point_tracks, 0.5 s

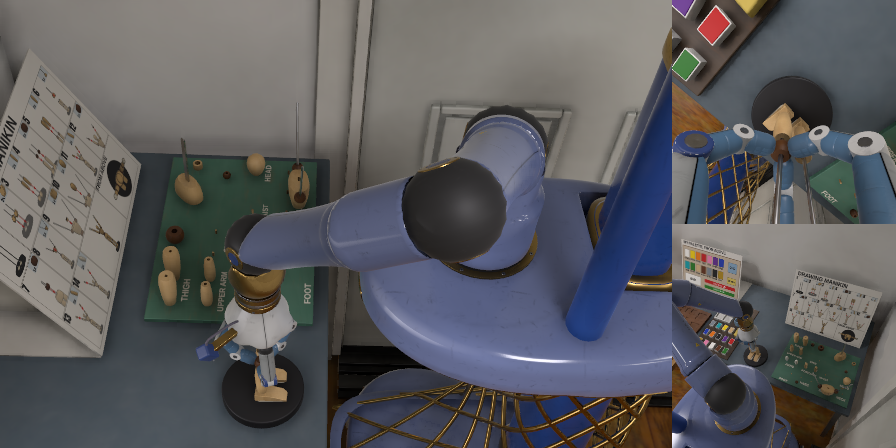R -107 197 1234, -4 69 72, -28 -70 65, 13, tips 0 -17 132, 11 6 132, -12 6 132. Base. Camera 1160, 5 -66 -75
0: (257.5, 310.0, 1.147)
1: (262.3, 371.6, 1.223)
2: (257.0, 352.9, 1.245)
3: (0.000, -0.017, 0.132)
4: (0.011, 0.006, 0.132)
5: (-0.012, 0.006, 0.132)
base: (0.000, 0.000, 0.000)

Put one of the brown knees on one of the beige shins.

0: (257.6, 310.6, 1.148)
1: (262.5, 373.1, 1.223)
2: (256.8, 352.5, 1.246)
3: (0.000, -0.019, 0.132)
4: (0.013, 0.007, 0.132)
5: (-0.013, 0.007, 0.132)
